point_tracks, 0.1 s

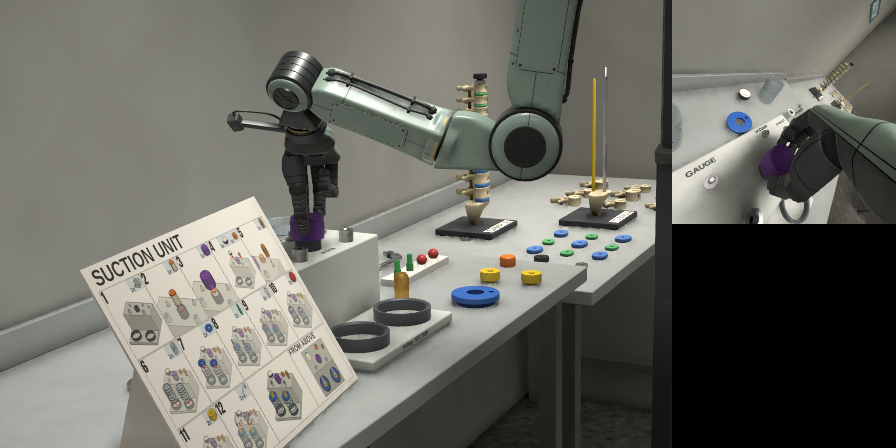R -46 -9 1794, 5 98 21, 16 -22 96, 49, tips 20 22 149, 31 90 150, 7 90 150, -14 52 68. Base. Camera 568, -4 -98 -22
0: (301.8, 143.4, 1.769)
1: (302.2, 222.3, 1.761)
2: (310.1, 213.2, 1.827)
3: (0.020, 0.022, 0.149)
4: (0.031, 0.090, 0.150)
5: (0.007, 0.090, 0.150)
6: (-0.014, 0.052, 0.068)
base: (0.000, 0.000, 0.000)

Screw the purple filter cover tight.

0: (301.7, 144.2, 1.769)
1: (308.2, 222.8, 1.760)
2: (304.5, 214.0, 1.828)
3: (0.020, 0.021, 0.149)
5: (0.007, 0.091, 0.150)
